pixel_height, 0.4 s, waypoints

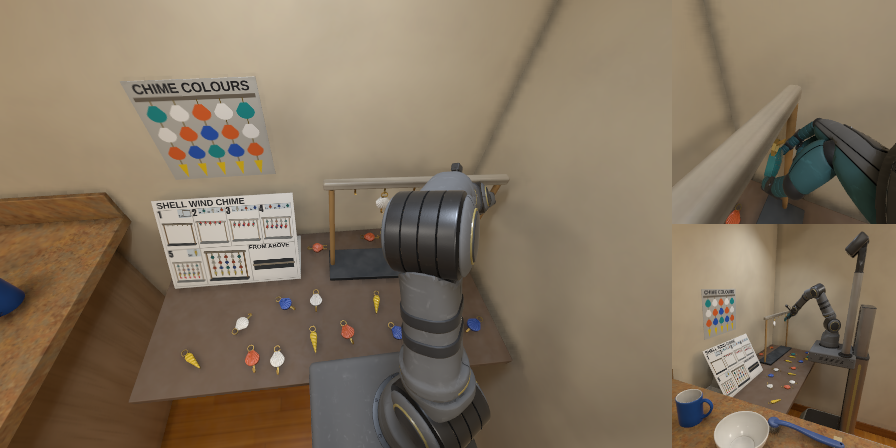R 363 507 533, -6 75 66, 100 4 5, 22, tips 13 15 104, 13 63 105, 5 36 57. Base. Head -7 49. Camera 818, 0 75 66, 100 0 0

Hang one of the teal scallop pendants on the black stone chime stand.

R467200311500500500502t500499500i500501500m500500501 B500500500 E496499
